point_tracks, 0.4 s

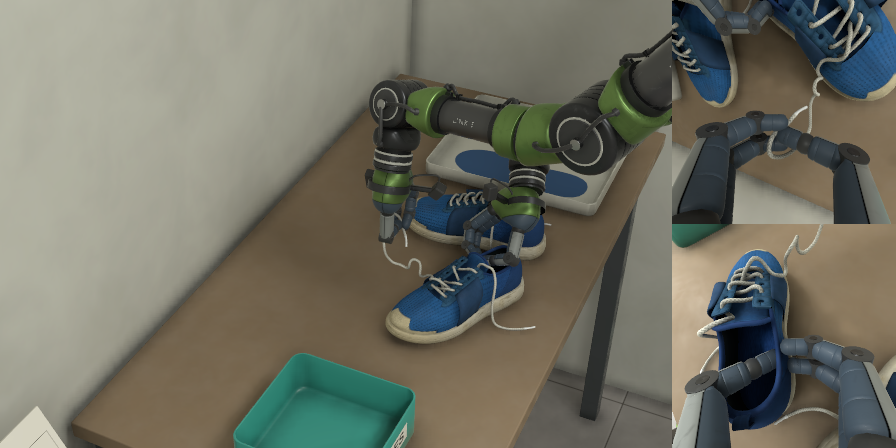R 235 65 1874, -57 80 17, -49 -51 71, 1, tips 0 -10 128, 12 5 129, -12 10 131. L 102 8 1833, 13 61 78, -35 76 -54, 0, tips 0 1 127, 12 -5 130, -12 -2 129. Base. Camera 1213, -1 -81 -59
0: (518.3, 204.2, 1.853)
1: (478.8, 265.2, 1.867)
2: (471.7, 258.7, 1.881)
3: (0.000, -0.010, 0.128)
4: (0.012, 0.005, 0.129)
5: (-0.012, 0.010, 0.131)
10: (390.8, 181.1, 1.739)
11: (395.3, 232.8, 1.827)
12: (399.2, 223.4, 1.838)
13: (0.000, 0.001, 0.127)
14: (0.012, -0.005, 0.130)
15: (-0.012, -0.002, 0.129)
base: (0.000, 0.000, 0.000)

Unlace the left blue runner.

0: (519.2, 207.7, 1.857)
1: (479.6, 268.4, 1.871)
2: (472.5, 261.9, 1.885)
3: (0.000, 0.005, 0.118)
4: (0.012, -0.004, 0.123)
5: (-0.012, -0.004, 0.123)
10: (412.6, 198.7, 1.801)
11: (407.7, 239.6, 1.901)
12: (413.6, 230.8, 1.909)
13: (0.000, -0.013, 0.116)
14: (0.012, 0.007, 0.123)
15: (-0.012, 0.008, 0.123)
